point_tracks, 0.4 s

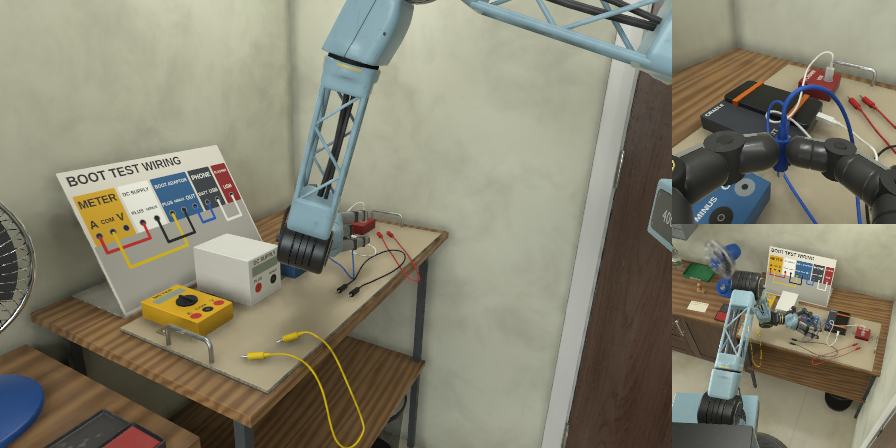R -32 7 1065, 7 -11 99, 100 2 -7, 3, tips 0 -15 158, 30 94 176, 0 11 161, -30 100 175. Base. Camera 452, 0 -95 -32
0: (315.1, 232.8, 0.946)
1: (316.1, 225.8, 1.066)
2: (326.1, 226.0, 1.064)
3: (0.000, -0.015, 0.158)
4: (0.030, 0.094, 0.176)
5: (0.000, 0.011, 0.161)
6: (-0.030, 0.100, 0.175)
base: (0.000, 0.000, 0.000)

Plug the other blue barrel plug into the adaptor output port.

0: (319.1, 246.8, 0.959)
1: (305.8, 231.1, 1.070)
2: (314.3, 230.5, 1.074)
3: (0.000, -0.001, 0.149)
5: (0.000, -0.012, 0.145)
6: (-0.030, 0.099, 0.175)
